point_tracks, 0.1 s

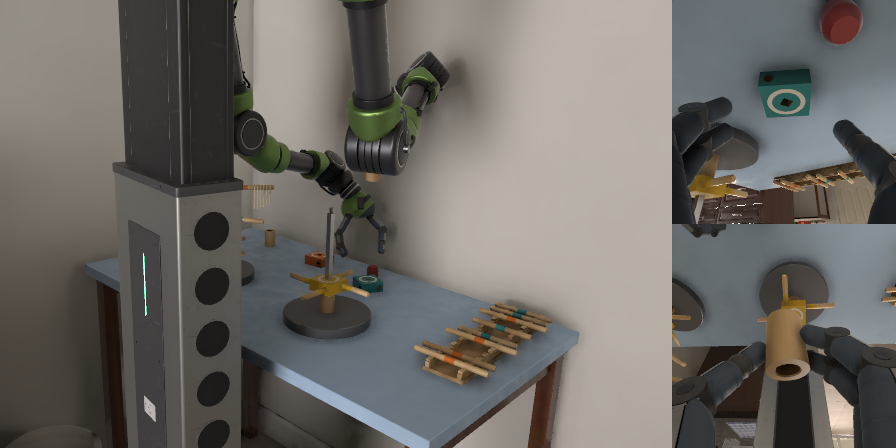R 86 -138 1442, -29 95 5, 75 26 -61, 24, tips 0 -21 145, 12 21 146, -12 20 146. L 70 67 1642, 10 98 -18, 98 -6 19, 81, tips 0 50 146, 12 -49 147, -12 -49 146. Base. Camera 582, 4 -96 -26
0: (387.8, 112.8, 1.436)
1: (364.8, 161.0, 1.455)
2: (379.9, 165.0, 1.428)
3: (0.000, -0.021, 0.145)
4: (0.012, 0.021, 0.146)
5: (-0.012, 0.020, 0.146)
10: (356.7, 203.9, 1.664)
11: (380.2, 247.0, 1.652)
12: (342.6, 249.8, 1.632)
13: (0.000, 0.050, 0.146)
14: (0.012, -0.049, 0.147)
15: (-0.012, -0.049, 0.146)
base: (0.000, 0.000, 0.000)

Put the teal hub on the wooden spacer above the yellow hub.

0: (384.3, 119.8, 1.402)
1: (357.4, 166.8, 1.406)
2: (365.9, 169.2, 1.384)
3: (0.000, -0.015, 0.143)
4: (0.012, 0.013, 0.144)
5: (-0.012, 0.017, 0.145)
10: (354.1, 210.0, 1.673)
11: (379.1, 252.0, 1.660)
12: (343.2, 255.0, 1.626)
15: (-0.012, -0.048, 0.147)
